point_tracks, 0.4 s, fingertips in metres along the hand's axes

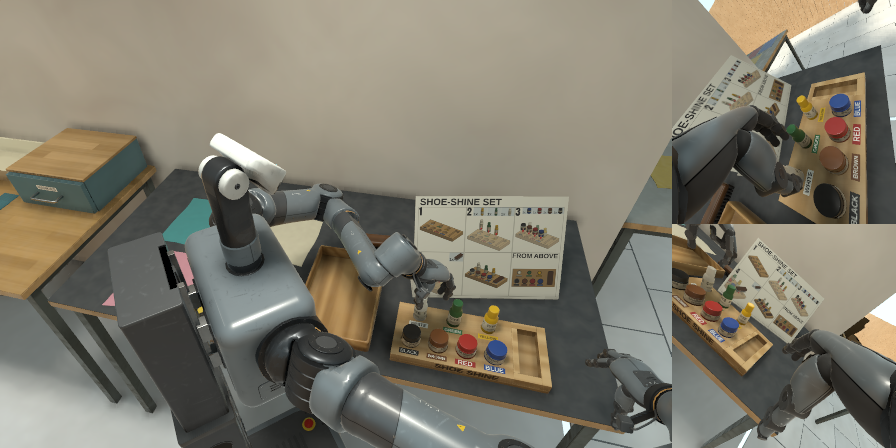R 538 333 836, 5 63 78, 7 -78 62, 96, tips 17 -13 122, 29 106 123, 6 107 125, -18 107 121. L 236 183 1032, 3 76 65, -88 33 -34, 57, tips 17 -10 124, 27 -83 125, 6 -84 125, -13 -40 66. Base. Camera 994, -3 -75 -66
0: (636.1, 368.9, 0.743)
1: (615.5, 421.6, 0.800)
2: (595.9, 361.6, 0.872)
3 thumb: (0.017, -0.013, 0.122)
4 index: (0.029, 0.106, 0.123)
5 middle: (0.006, 0.107, 0.125)
6 ring: (-0.018, 0.107, 0.121)
10: (437.2, 263.4, 0.954)
11: (418.4, 303.7, 1.019)
12: (443.4, 291.4, 1.045)
13 thumb: (0.017, -0.010, 0.124)
14 index: (0.027, -0.083, 0.125)
15 middle: (0.006, -0.084, 0.125)
16 ring: (-0.013, -0.040, 0.066)
base: (0.000, 0.000, 0.000)

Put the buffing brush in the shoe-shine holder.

0: (636.0, 368.8, 0.743)
1: (615.6, 421.6, 0.800)
2: (595.9, 361.6, 0.872)
10: (410.4, 247.1, 0.997)
11: (394.4, 287.7, 1.059)
12: (418.1, 274.3, 1.091)
13 thumb: (0.017, -0.009, 0.124)
15 middle: (0.006, -0.085, 0.125)
